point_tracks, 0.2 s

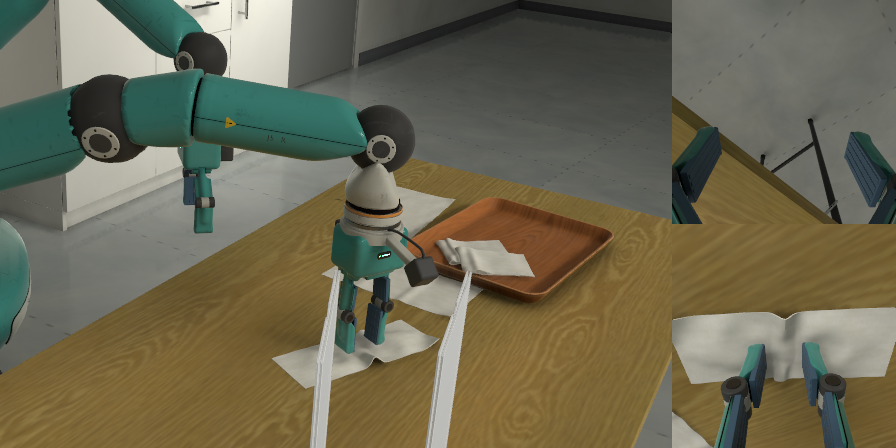R 28 125 1068, -8 92 39, -81 16 -56, 30. L -201 -9 1348, -8 92 38, -28 -39 88, 96. Camera 1280, 7 -92 -38
0: (369.4, 236.5, 1.021)
1: (376.4, 327.1, 1.082)
2: (341.8, 337.1, 1.054)
10: (198.0, 137.8, 1.302)
11: (190.6, 202.2, 1.398)
12: (202.7, 232.9, 1.297)

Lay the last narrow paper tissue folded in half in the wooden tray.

0: (368.3, 244.1, 1.025)
1: (372.7, 335.0, 1.083)
2: (345.2, 343.5, 1.060)
10: (197.8, 137.7, 1.302)
11: (190.4, 202.2, 1.398)
12: (202.5, 232.8, 1.297)
